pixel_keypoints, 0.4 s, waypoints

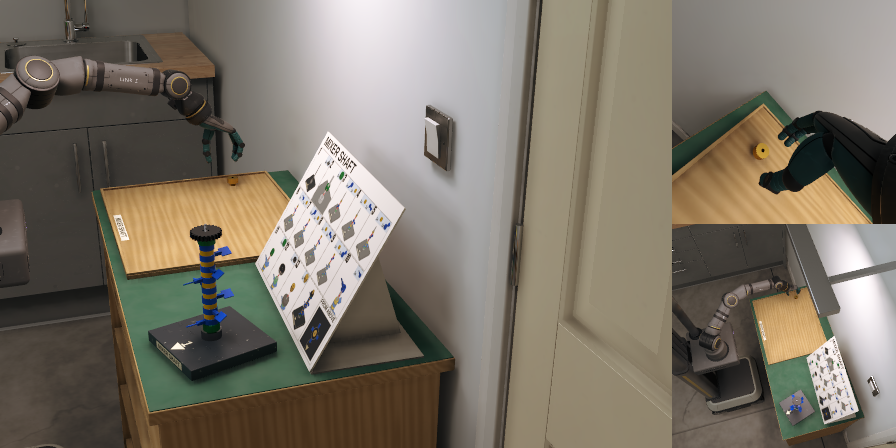R -272 -160 2170, 0 93 38, 93 -13 33, 50, tips 13 8 104, 20 70 106, 5 70 106. Base. Camera 760, 0 -93 -38

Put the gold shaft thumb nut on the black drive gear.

R386334505373409504403404506t500500500i500500500m500500500 B500500500
